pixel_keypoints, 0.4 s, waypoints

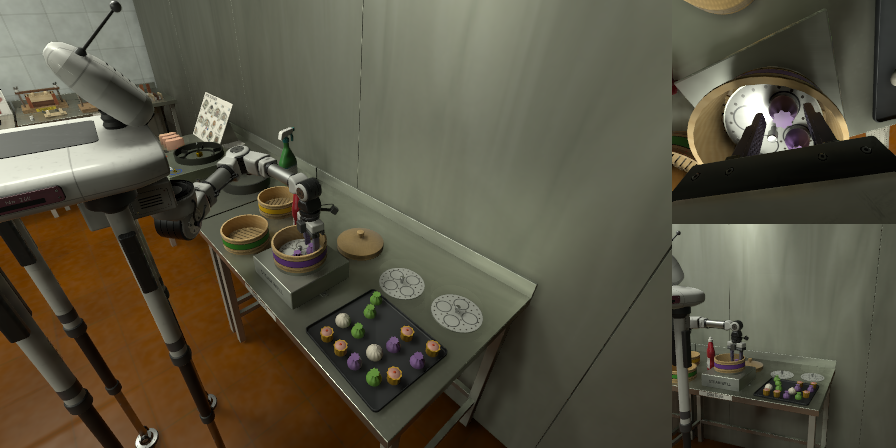R -85 77 1206, 0 83 56, 51 48 -71, 53. Base. Camera 872, -1 -83 -56

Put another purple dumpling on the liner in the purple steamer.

R479472446 B500500500
